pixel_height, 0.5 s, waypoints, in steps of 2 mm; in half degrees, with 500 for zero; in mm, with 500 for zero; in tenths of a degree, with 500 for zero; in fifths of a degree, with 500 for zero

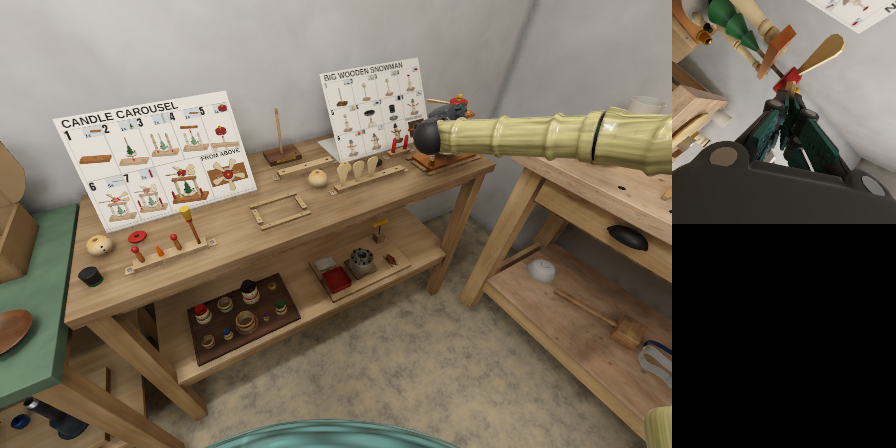R 359 358 884, 54 6 84, -40 -86 31, 3. Base. Head 3 43. Camera 1392, 0 68 73, 100 0 0

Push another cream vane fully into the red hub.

R444107518501540500497 B500500500
